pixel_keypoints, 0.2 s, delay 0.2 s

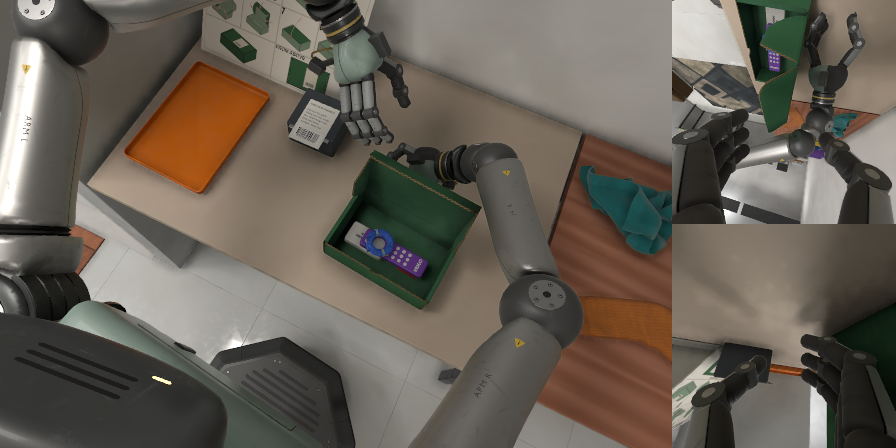R 112 -116 1001, -69 0 72, -20 96 -19, 39, tips 0 -29 145, 23 27 146, 0 27 146, -23 27 147. L 87 -175 724, 48 70 53, 52 -71 48, 80, tips 0 50 145, 23 -48 147, 0 -48 147, -23 -48 146. Base. Camera 942, 2 -36 -93

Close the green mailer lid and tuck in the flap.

R594416500550407499547439500t500500500i500500500m500499500r500500500 L524250573569315564541369564t500501500i500499500r500500500 B500500500
